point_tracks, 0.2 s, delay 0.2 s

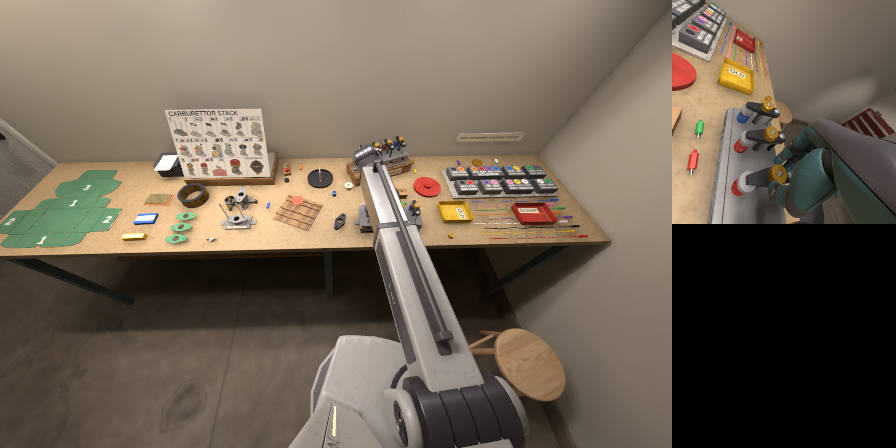R 204 -78 915, 0 58 81, 82 46 -33, 20, tips 15 28 122, 24 63 123, 6 64 123, -8 29 65, -17 31 57. Base. Camera 1678, 0 -58 -82
0: (391.0, 182.4, 0.818)
1: (380.5, 201.7, 0.922)
2: (389.3, 205.9, 0.909)
3: (0.015, 0.028, 0.122)
4: (0.024, 0.063, 0.123)
5: (0.006, 0.064, 0.123)
6: (-0.008, 0.029, 0.065)
7: (-0.017, 0.031, 0.057)
base: (0.000, 0.000, 0.000)

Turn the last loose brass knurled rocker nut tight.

0: (391.0, 182.5, 0.818)
1: (378.8, 204.2, 0.915)
2: (390.9, 203.6, 0.917)
3: (0.015, 0.025, 0.122)
4: (0.023, 0.070, 0.123)
5: (0.006, 0.069, 0.123)
6: (-0.008, 0.029, 0.070)
7: (-0.017, 0.031, 0.060)
